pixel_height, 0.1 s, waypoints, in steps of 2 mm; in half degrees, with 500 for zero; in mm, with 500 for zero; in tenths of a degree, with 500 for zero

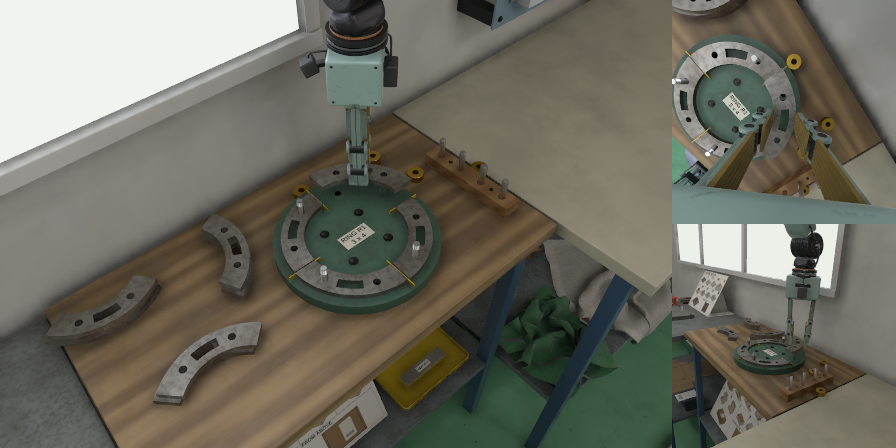R 9 673 743, 0 100 0, 10 0 99, 41. Base. Camera 1585, -4 74 67, 100 5 0

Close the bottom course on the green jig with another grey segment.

R359167451500500500490 B499500500
